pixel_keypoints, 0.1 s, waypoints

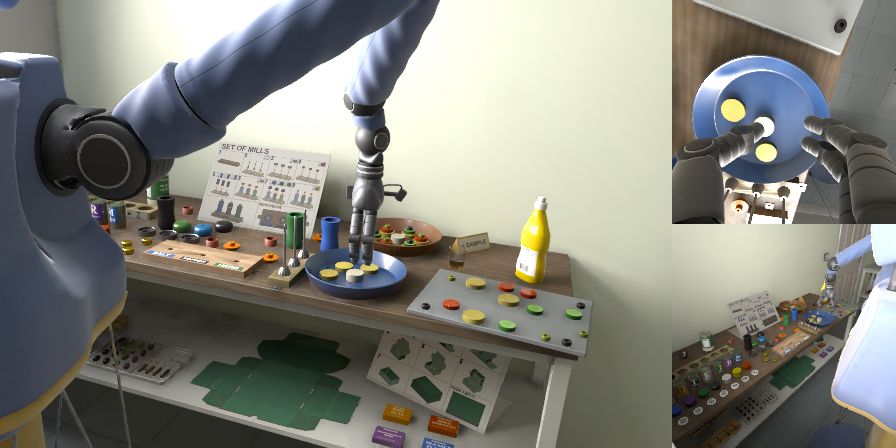R 66 61 1327, -5 95 32, -20 31 -93, 50, tips 0 -37 177, 15 35 178, -15 35 178. Base. Camera 577, 5 -95 -32

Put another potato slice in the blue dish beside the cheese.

R561474468558541472556559465t500500500i500500500m500500500 B500500500
